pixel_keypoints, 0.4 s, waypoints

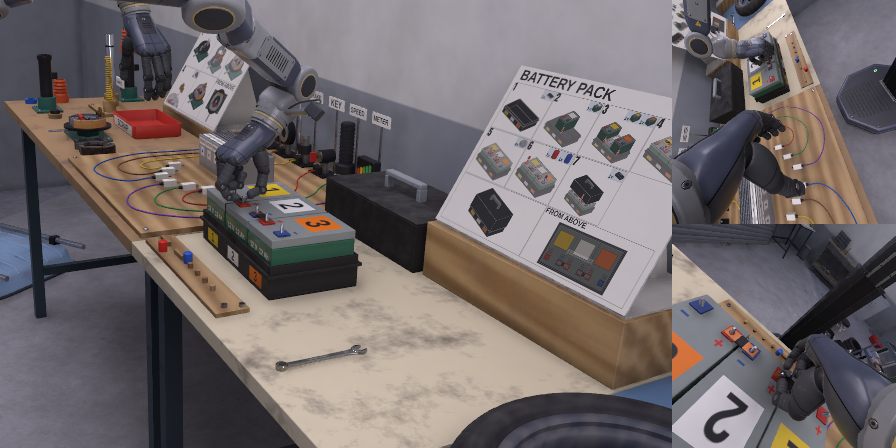R -165 -39 1407, -5 95 29, -77 15 -62, 7, tips 18 32 106, 18 63 108, 7 43 73, -10 40 65, -22 40 57. L -410 -288 1643, -24 84 48, -68 -50 54, 85, tips 15 3 124, 21 -97 125, 4 -97 125, -12 -98 122, -27 -94 107. Base. Camera 534, 6 -94 -32

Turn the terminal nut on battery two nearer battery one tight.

R408367497414465501399469498t500500500i500500499m500500501r500500501l500500501 L309207500287274501317307499t500500499i500500500m500500500r500500500l499497499 B500500500
